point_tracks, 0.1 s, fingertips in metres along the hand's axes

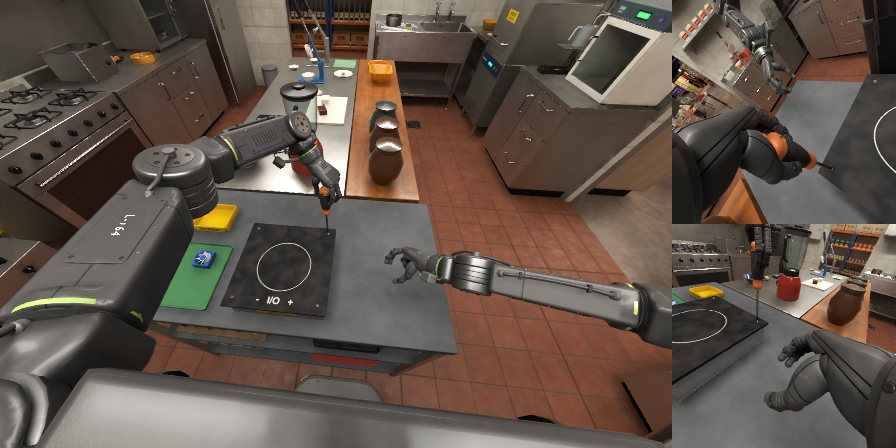R 152 124 600, -52 59 62, -15 -78 61, 44, tips 12 11 104, 20 67 105, 5 68 105, -8 34 55, -18 33 50. L -28 -75 649, 0 62 79, -86 -41 32, 26, tips 14 -18 104, 20 -57 105, 5 -57 105, -9 -36 47, -18 -35 43. Base. Head 6 52. Camera 721, 0 -62 -78
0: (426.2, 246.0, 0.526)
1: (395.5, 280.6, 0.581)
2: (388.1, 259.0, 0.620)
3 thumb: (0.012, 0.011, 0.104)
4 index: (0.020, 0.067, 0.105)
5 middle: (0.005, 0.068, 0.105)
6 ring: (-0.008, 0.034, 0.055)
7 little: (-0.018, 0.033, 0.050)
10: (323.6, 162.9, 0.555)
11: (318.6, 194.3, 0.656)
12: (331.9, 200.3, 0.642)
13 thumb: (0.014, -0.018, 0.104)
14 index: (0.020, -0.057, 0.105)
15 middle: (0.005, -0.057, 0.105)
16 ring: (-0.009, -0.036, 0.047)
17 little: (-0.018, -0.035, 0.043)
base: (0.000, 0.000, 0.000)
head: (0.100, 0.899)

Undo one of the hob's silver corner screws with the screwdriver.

0: (426.1, 246.0, 0.526)
1: (395.4, 280.7, 0.581)
2: (388.1, 259.0, 0.620)
4 index: (0.020, 0.068, 0.105)
5 middle: (0.005, 0.067, 0.105)
10: (323.5, 164.4, 0.558)
11: (320.5, 196.4, 0.657)
12: (329.6, 200.4, 0.647)
13 thumb: (0.016, -0.039, 0.098)
14 index: (0.018, -0.046, 0.102)
15 middle: (0.005, -0.048, 0.102)
16 ring: (-0.009, -0.035, 0.047)
